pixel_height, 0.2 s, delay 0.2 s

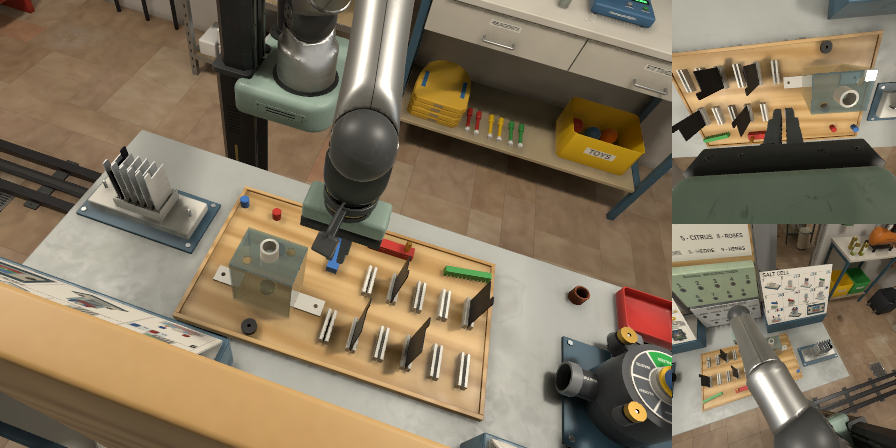R 72 553 343, 0 100 0, -96 0 29, 6. Base. Camera 757, 10 81 58, 99 -13 0

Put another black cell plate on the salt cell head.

R371282179500500500502 B500500500
